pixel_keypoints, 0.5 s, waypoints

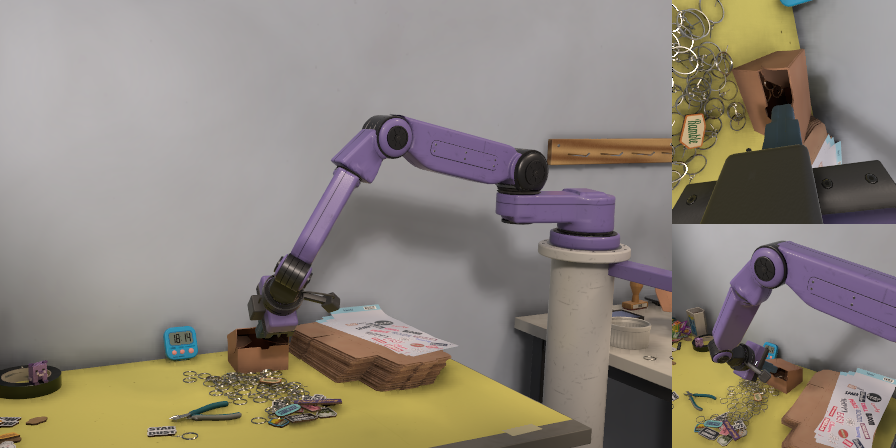R -127 190 1522, -28 53 80, -20 -85 49, 0. Camera 497, 2 -99 -15

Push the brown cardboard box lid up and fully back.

R442609504428663504426647504
